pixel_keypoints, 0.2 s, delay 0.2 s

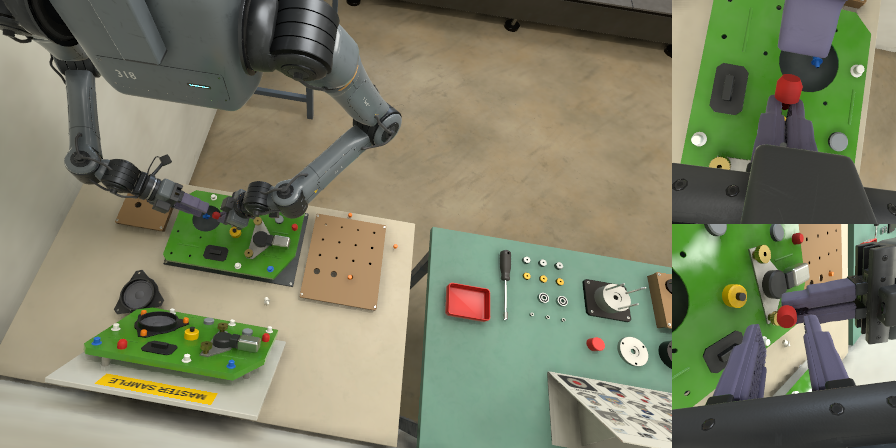R -379 -42 1020, 74 37 56, 65 -22 -73, 35. L -321 -18 1050, -65 22 73, 15 -90 41, 6. Base. Camera 1135, 5 -40 -92

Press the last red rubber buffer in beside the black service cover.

R322450500362480499369473499 L408474500389485498387494501
